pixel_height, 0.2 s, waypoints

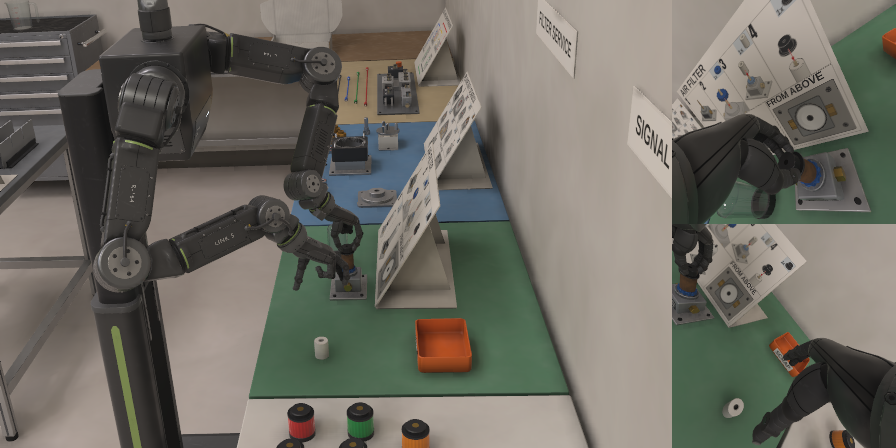R -73 820 1475, 0 100 0, 97 0 23, 81, tips 13 -11 103, 20 89 104, 5 90 105, -8 34 56, -18 33 50. L -16 886 1764, 0 100 0, -92 0 -39, 19, tips 13 -23 104, 20 -54 105, 5 -55 105, -8 -34 52, -18 -33 47. Base. Camera 1002, -2 42 91, 100 5 0

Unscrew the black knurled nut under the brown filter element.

R319281182500500500500t500500500r500500500l500500500 L346245116500435501486t500483495i498507498m500509497r500500498l500500499 B500500500
